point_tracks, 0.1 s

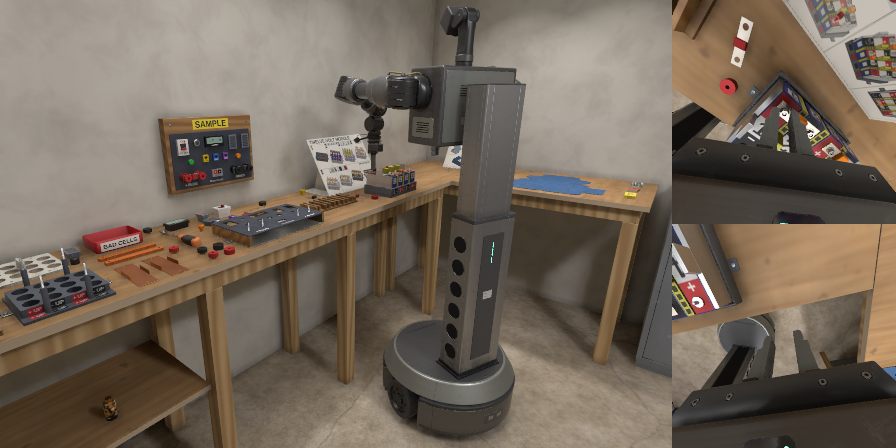R 517 -369 2111, 0 95 30, 64 -23 73, 27. L 186 -284 2012, 1 95 30, 15 -30 94, 14. Base. Camera 1321, 0 -95 -30
0: (435.8, 128.7, 2.075)
1: (432.0, 152.7, 2.094)
2: (436.2, 151.7, 2.129)
10: (372.8, 141.5, 1.976)
11: (372.6, 165.4, 2.028)
12: (372.1, 166.5, 1.996)
base: (0.000, 0.000, 0.000)

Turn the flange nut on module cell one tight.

0: (435.7, 128.7, 2.075)
1: (432.0, 152.7, 2.094)
2: (436.1, 151.8, 2.128)
10: (372.8, 141.9, 1.977)
11: (370.6, 165.9, 2.028)
12: (374.1, 166.9, 1.998)
